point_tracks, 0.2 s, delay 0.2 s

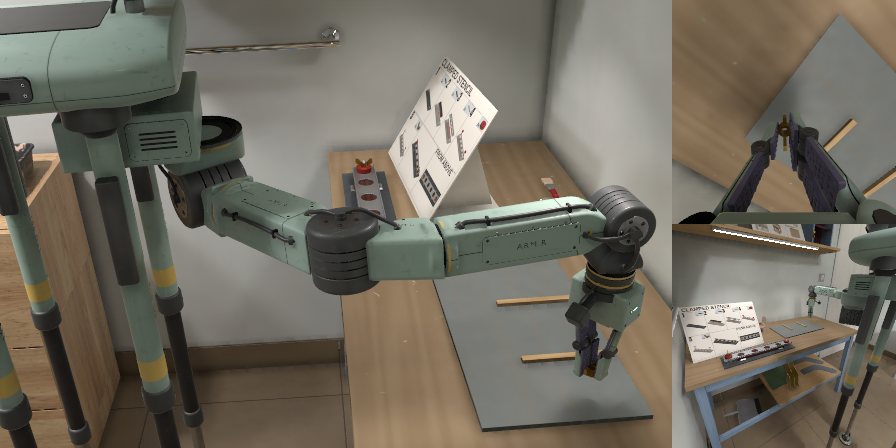R 380 206 1068, 4 87 49, -66 -35 67, 13. Base. Camera 809, -4 -87 -49
0: (604.8, 296.0, 1.010)
1: (603.3, 368.3, 1.057)
2: (583.1, 357.6, 1.080)
base: (0.000, 0.000, 0.000)

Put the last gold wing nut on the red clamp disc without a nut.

0: (563.3, 270.7, 1.063)
1: (562.4, 339.2, 1.114)
2: (546.8, 332.2, 1.130)
